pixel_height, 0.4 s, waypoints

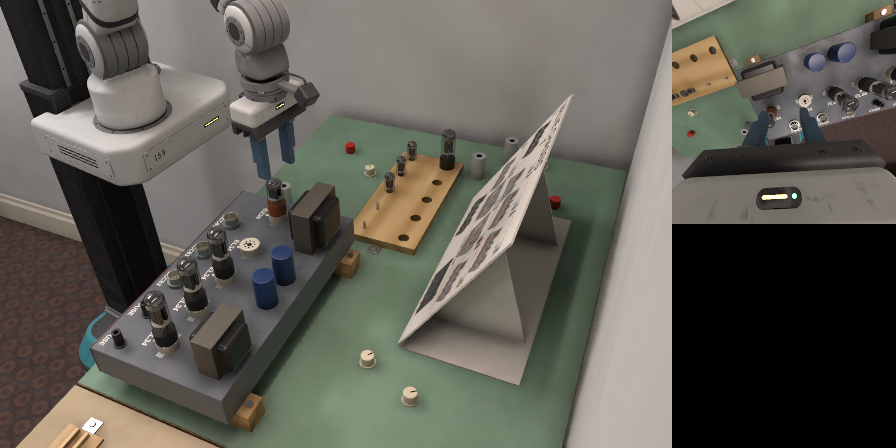R -123 546 839, 0 100 0, -62 0 -78, 44. Base. Camera 795, -3 62 78, 100 6 0

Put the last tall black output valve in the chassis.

R345133232501541499500
